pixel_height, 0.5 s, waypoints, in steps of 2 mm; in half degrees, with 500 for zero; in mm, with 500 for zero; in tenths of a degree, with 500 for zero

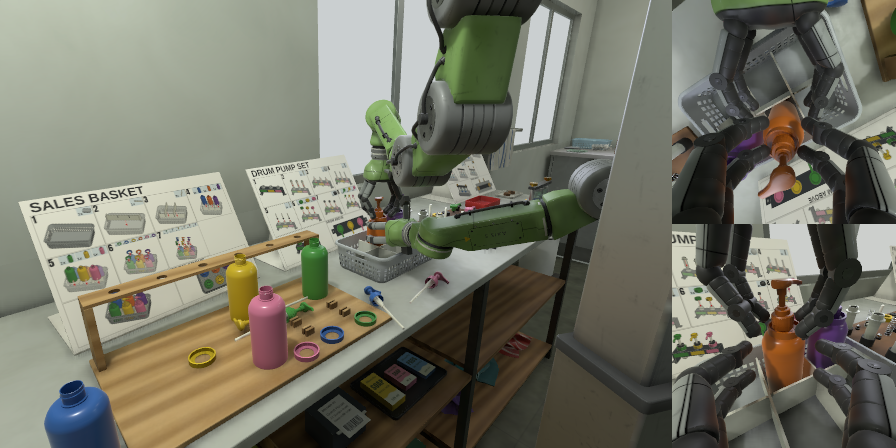R 135 330 960, -31 24 92, 95 0 32, 68, tips 18 -42 147, 18 42 147, -18 42 146, -18 -42 147. L 123 287 985, 0 100 0, -97 0 -23, 34, tips 18 26 146, 18 -24 146, -18 -23 145, -18 24 146. Base. Camera 1276, 0 31 95, 100 0 0

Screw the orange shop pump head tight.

R383229473500500500501i500500500m500500500r500500500 L379211494500500500506t500501500i500496501m500495502r500505501 B500500500
